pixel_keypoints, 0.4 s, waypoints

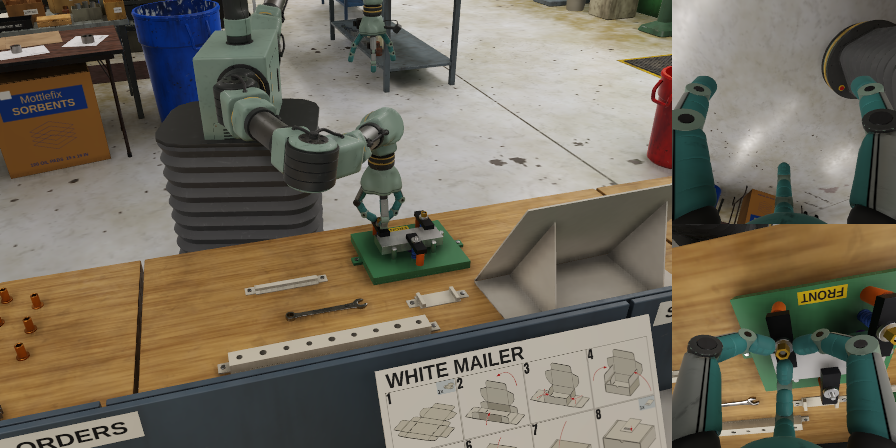R 106 -4 1385, 3 86 52, 90 20 -38, 21, tips 0 -19 132, 16 9 133, -16 10 133. L 122 -544 1960, 3 86 52, -1 52 -86, 142, tips 0 82 147, 71 -41 147, -71 -41 147. Base. Camera 788, -3 -86 -52

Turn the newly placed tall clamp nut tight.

R544429501537494499550498502t500505501i495497500m505497500 L535201500536267500534247500 B500500500
